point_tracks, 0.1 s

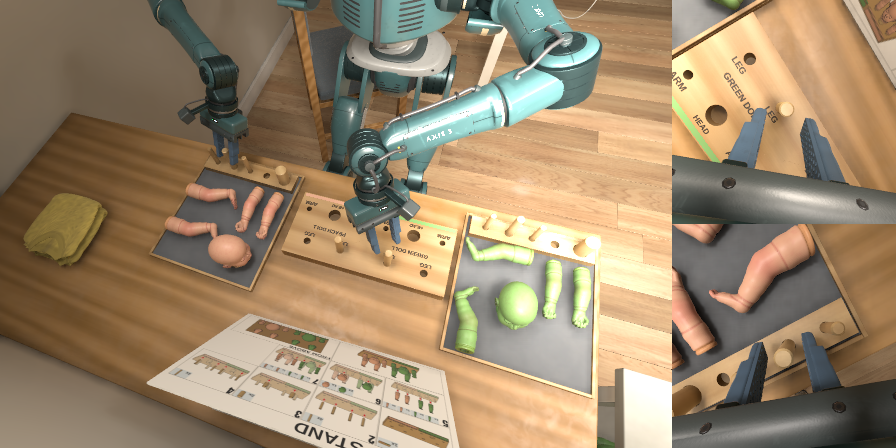R -272 -171 869, -14 69 71, -81 -50 32, 36. L 99 36 692, 24 72 66, -89 43 -15, 36. Base. Camera 755, -8 -44 -90
0: (221.9, 110.5, 0.783)
1: (234.3, 159.4, 0.860)
2: (218.5, 149.8, 0.878)
10: (374.8, 194.4, 0.613)
11: (372.3, 247.0, 0.688)
12: (396.6, 234.9, 0.696)
base: (0.000, 0.000, 0.000)

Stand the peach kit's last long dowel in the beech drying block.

0: (221.8, 110.3, 0.782)
1: (229.0, 156.1, 0.865)
2: (223.3, 152.6, 0.871)
